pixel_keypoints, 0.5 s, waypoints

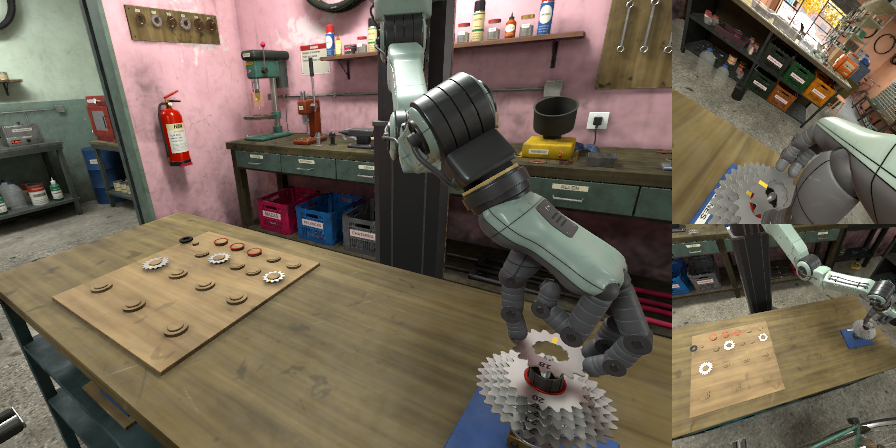R 235 124 392, 5 93 36, 75 20 -63, 52, tips 19 21 149, 31 90 150, 8 95 150, -13 51 68. Base. Camera 450, -5 -93 -37

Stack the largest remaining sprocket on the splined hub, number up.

R744551495687674501745713528t501511499i499493499m500495499r500500500 B500500500
